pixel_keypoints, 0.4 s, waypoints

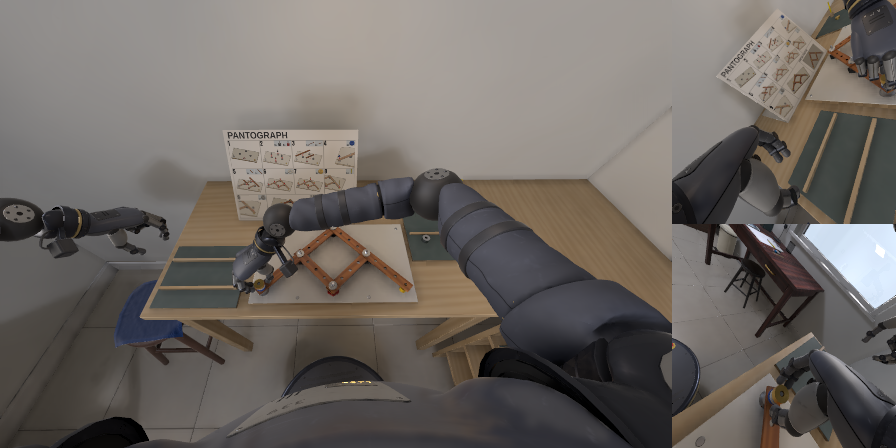R -203 157 595, 1 60 80, -91 34 -25, 30, tips 15 25 124, 24 69 125, 7 70 125, -10 40 66, -21 39 60. L -475 48 577, 0 60 80, -56 66 -50, 41, tips 15 -19 124, 24 -75 125, 6 -75 125, -10 -40 65, -21 -39 59. Base. Head -9 53. Camera 640, 0 -61 -80

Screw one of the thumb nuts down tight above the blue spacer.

R408554500427576508418596491t501510498i500495499m499495499r500500498l500501499 L280481500303541497328513503t500500500i500500500m500500500r500500500l500499499 B500500500
